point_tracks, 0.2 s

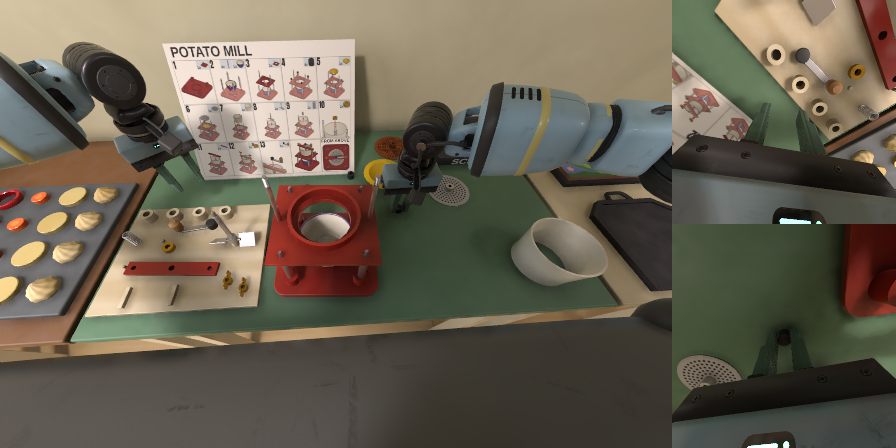R 157 -43 552, 1 55 84, -100 6 -3, 18. L -326 -95 494, 1 55 83, -77 53 -34, 36. Base. Head -4 56. Camera 453, 0 -55 -83
0: (412.0, 169.1, 0.451)
1: (406.3, 205.1, 0.552)
2: (390.8, 206.0, 0.551)
10: (149.0, 130.9, 0.394)
11: (174.2, 185.8, 0.484)
12: (199.8, 173.9, 0.503)
base: (0.000, 0.000, 0.000)
head: (-0.065, 0.984)

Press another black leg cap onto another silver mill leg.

0: (412.0, 169.0, 0.451)
1: (402.6, 205.2, 0.552)
2: (394.5, 205.7, 0.551)
10: (149.1, 130.9, 0.394)
11: (174.2, 185.8, 0.484)
12: (199.9, 173.9, 0.503)
head: (-0.065, 0.982)
